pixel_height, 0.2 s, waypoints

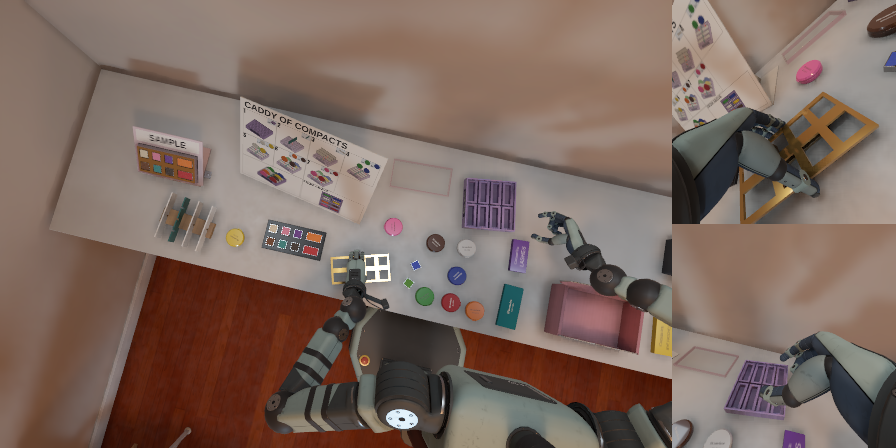R 520 1004 119, -62 75 24, 37 1 93, 28, tips 13 11 104, 13 68 105, 5 36 63, -8 34 55. L 74 1219 13, 15 99 7, 6 6 -100, 81, tips 13 11 103, 18 -85 106, 3 -84 105, -11 -84 102. Base. Camera 1239, -1 99 12, 100 1 0

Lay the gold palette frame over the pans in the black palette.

R538225236500500500501t500500500i500500500m500500500r500500500 L359267043500494500488t499494502i500501501m500502500r500501500 B500500500
